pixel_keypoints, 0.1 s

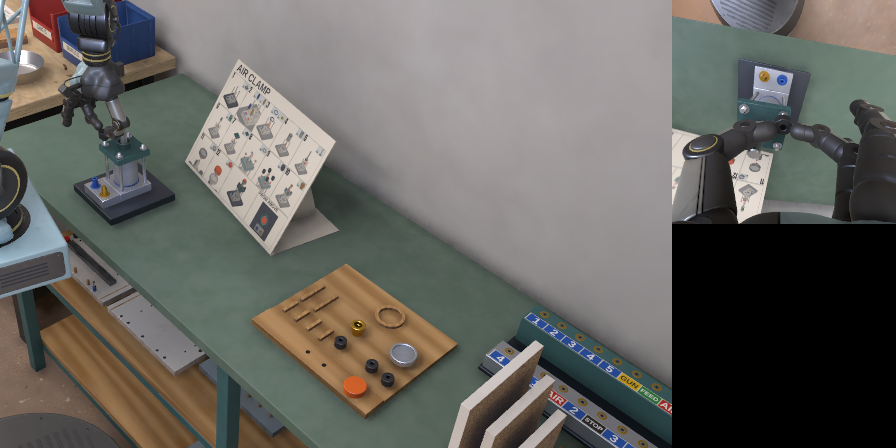R -531 -213 1838, -10 79 61, -77 -45 45, 16, tips 0 -22 158, 30 95 176, 0 18 161, -30 95 176. Camera 1187, 10 -78 -61

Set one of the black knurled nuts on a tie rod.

R264291501272363503266358499t500513493i500500500m500480489r500500500
